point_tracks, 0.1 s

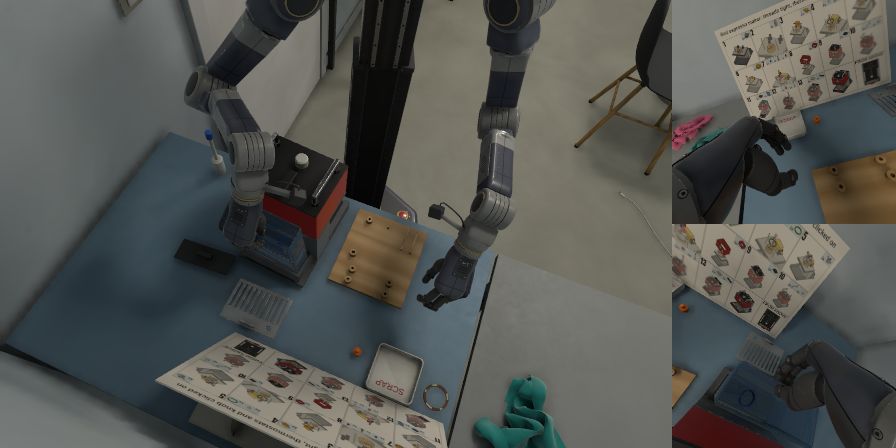R -165 28 940, 10 23 97, -47 87 -16, 0, tips 15 40 124, 24 52 125, 6 52 125, -10 43 56, -22 42 50. L 200 144 983, -33 39 86, 21 -85 47, 29, tips 15 -25 125, 24 -69 125, 7 -69 125, -10 -40 66, -21 -39 60. Base. Camera 1068, 4 -48 -88
0: (240.3, 223.3, 0.824)
1: (260.1, 232.2, 0.942)
2: (255.5, 240.4, 0.939)
3: (0.015, 0.040, 0.124)
4: (0.024, 0.052, 0.125)
5: (0.006, 0.052, 0.125)
6: (-0.010, 0.043, 0.056)
7: (-0.022, 0.042, 0.050)
10: (455.2, 271.7, 0.880)
11: (426.0, 277.8, 0.995)
12: (423.4, 298.1, 0.972)
13: (0.015, -0.025, 0.125)
14: (0.024, -0.069, 0.125)
15: (0.007, -0.069, 0.125)
16: (-0.010, -0.040, 0.066)
17: (-0.021, -0.039, 0.060)
base: (0.000, 0.000, 0.000)

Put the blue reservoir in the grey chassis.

0: (242.6, 221.3, 0.829)
1: (261.5, 231.2, 0.946)
2: (256.9, 239.4, 0.943)
3: (0.018, 0.071, 0.107)
4: (0.022, 0.043, 0.121)
5: (0.004, 0.037, 0.116)
7: (-0.021, 0.041, 0.051)
10: (455.2, 271.9, 0.880)
11: (426.0, 277.9, 0.995)
12: (423.4, 298.2, 0.972)
13: (0.014, -0.024, 0.125)
16: (-0.010, -0.041, 0.065)
17: (-0.022, -0.039, 0.060)
